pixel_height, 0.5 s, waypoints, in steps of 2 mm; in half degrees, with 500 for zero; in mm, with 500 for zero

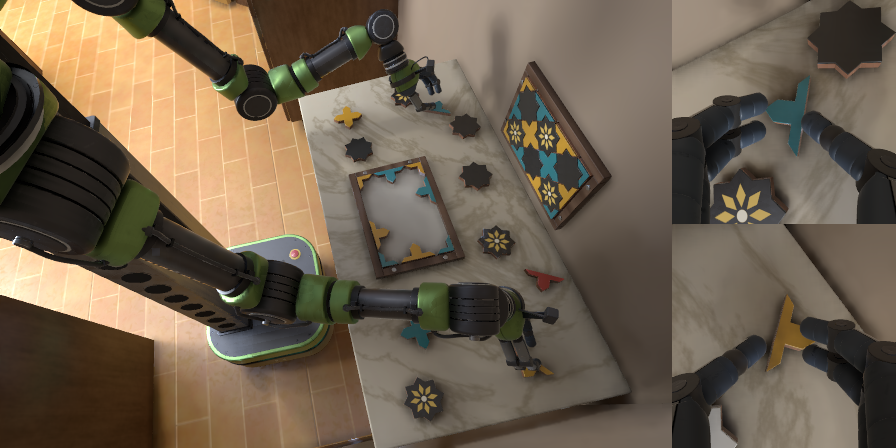R 276 781 99, 49 74 -46, -35 -31 -88, 25, tips 0 -22 145, 12 20 146, -12 21 147. L 169 777 756, 66 75 7, -22 28 -94, 25, tips 0 22 146, 12 -20 147, -12 -21 146. Camera 1670, -11 89 44, 99 12 0

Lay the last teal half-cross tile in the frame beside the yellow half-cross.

R528350444500500500501t500499500i500500500m500500500 L437094447497404497500t500500500i500500500m500500501
